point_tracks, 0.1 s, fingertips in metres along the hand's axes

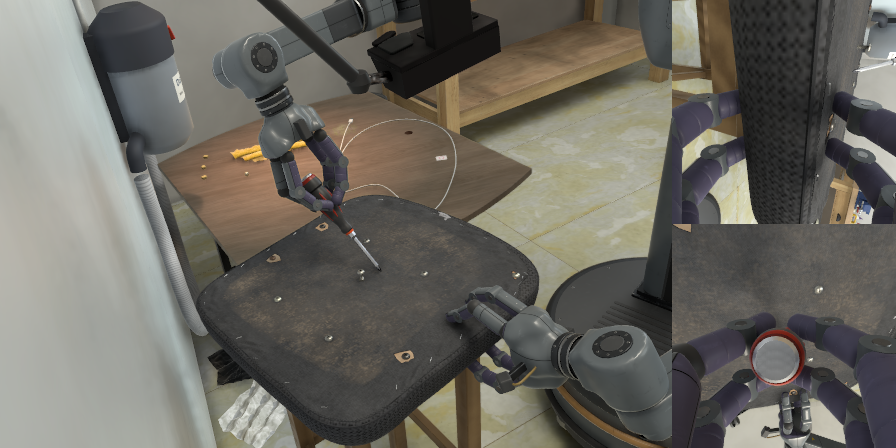R -19 -43 1086, 43 83 37, 74 -55 38, 8, tips 24 -15 176, 22 13 176, -22 9 173, -22 -11 174. L 220 177 979, -49 2 87, -38 -90 -20, 63, tips 22 46 175, 22 -37 175, -22 -36 175, -22 46 175. Camera 873, -14 -83 -54
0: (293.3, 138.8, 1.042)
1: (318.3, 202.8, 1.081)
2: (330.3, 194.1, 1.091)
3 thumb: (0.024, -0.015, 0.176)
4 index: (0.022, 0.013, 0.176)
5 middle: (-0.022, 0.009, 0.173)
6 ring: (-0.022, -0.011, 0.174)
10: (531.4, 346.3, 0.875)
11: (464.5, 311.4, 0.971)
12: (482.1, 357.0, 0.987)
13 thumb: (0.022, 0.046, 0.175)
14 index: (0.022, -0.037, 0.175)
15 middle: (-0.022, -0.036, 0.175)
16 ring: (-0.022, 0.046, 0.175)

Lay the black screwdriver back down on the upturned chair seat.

0: (285.6, 155.0, 1.061)
1: (311.1, 214.1, 1.112)
2: (322.2, 204.8, 1.122)
3 thumb: (0.023, -0.016, 0.175)
4 index: (0.022, 0.014, 0.174)
5 middle: (-0.022, 0.012, 0.173)
6 ring: (-0.022, -0.016, 0.175)
10: (530.4, 345.7, 0.875)
11: (465.6, 316.0, 0.974)
12: (480.6, 354.0, 0.986)
13 thumb: (0.022, 0.015, 0.167)
14 index: (0.022, 0.005, 0.159)
15 middle: (-0.022, 0.007, 0.156)
16 ring: (-0.022, -0.003, 0.160)
